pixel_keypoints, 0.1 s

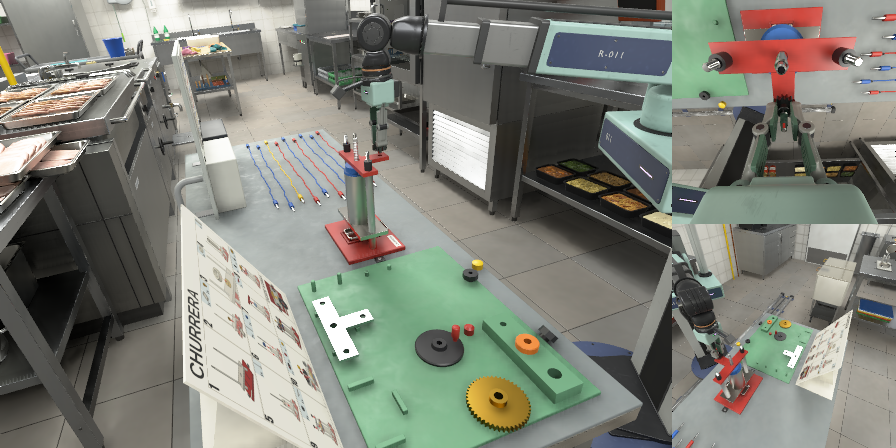R 102 -202 969, 9 86 49, -32 -44 84, 16. Base. Camera 568, -9 -87 -49

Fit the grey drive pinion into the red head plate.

R540298504544377511540374497 B500500500
